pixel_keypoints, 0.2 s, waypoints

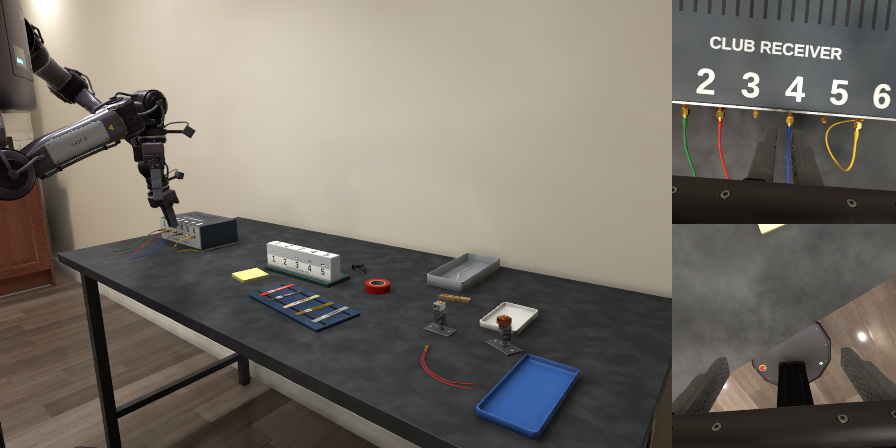R -439 -79 1123, 3 98 21, 36 19 -91, 110. L -562 -2 1565, 20 90 39, 74 12 -66, 14. Base. Camera 406, -3 -98 -21

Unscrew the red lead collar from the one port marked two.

R317377500323446500323456500 L318448521 B500500500
